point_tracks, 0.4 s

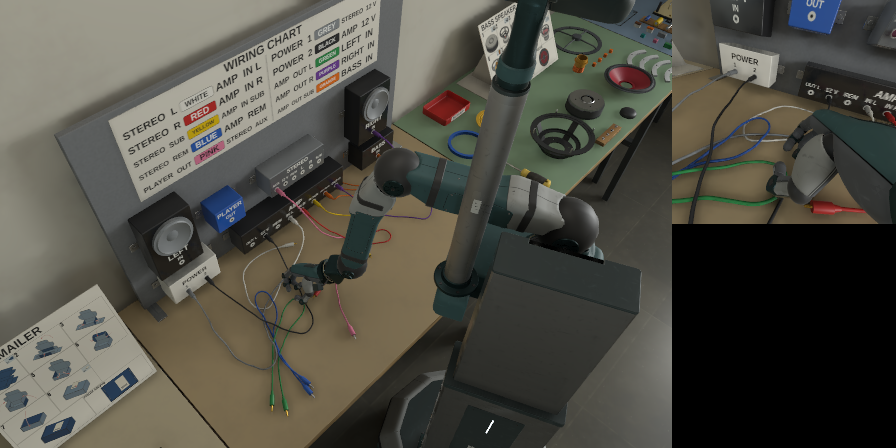R -120 199 1537, -38 80 47, -64 -59 49, 11, tips 17 29 106, 17 65 108, 6 43 74. Base. Camera 1326, 0 -64 -77
0: (306.5, 261.9, 1.480)
1: (294.5, 299.1, 1.529)
2: (287.8, 291.8, 1.544)
3: (0.017, 0.029, 0.106)
4: (0.017, 0.065, 0.108)
5: (0.006, 0.043, 0.074)
base: (0.000, 0.000, 0.000)

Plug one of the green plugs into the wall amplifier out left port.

0: (304.3, 268.8, 1.495)
1: (291.8, 305.1, 1.544)
2: (286.1, 299.0, 1.557)
3: (0.017, 0.034, 0.106)
4: (0.017, 0.060, 0.108)
5: (0.006, 0.044, 0.073)
